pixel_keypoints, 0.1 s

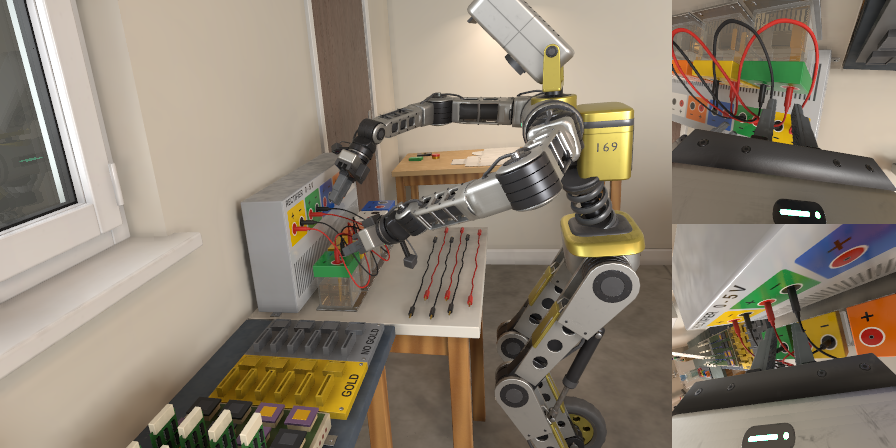R -1 -69 1429, -47 88 -8, 36 27 89, 22. L 39 59 1263, -59 35 73, -69 24 -68, 22. Base. Camera 579, -11 -95 -29

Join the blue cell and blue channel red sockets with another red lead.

R532393509509447518515453516 L555497494518533496531528494 B500500500
